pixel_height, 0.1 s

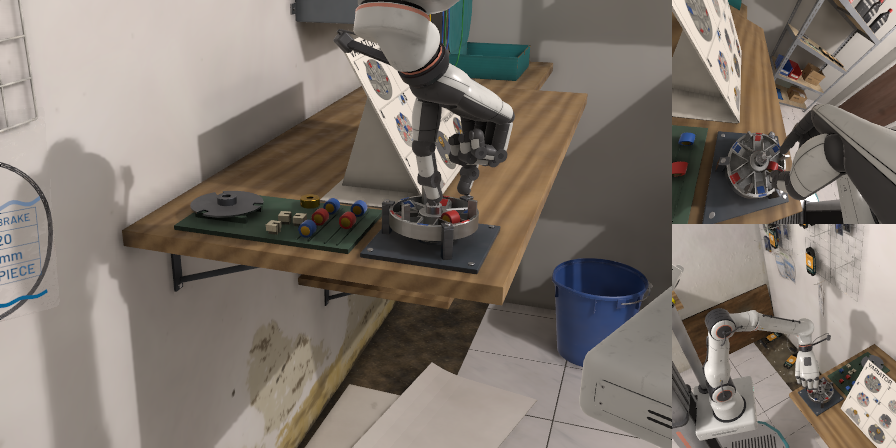R 157 374 1078, -1 100 3, 80 -1 60, 20, tips 21 37 177, 22 96 179, 9 63 98, -14 57 89, -31 58 80. Base. Camera 473, 0 37 93, 100 1 0

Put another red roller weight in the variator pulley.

R439169121503494503503t500497500i500502500m500500503r500500502l501498504
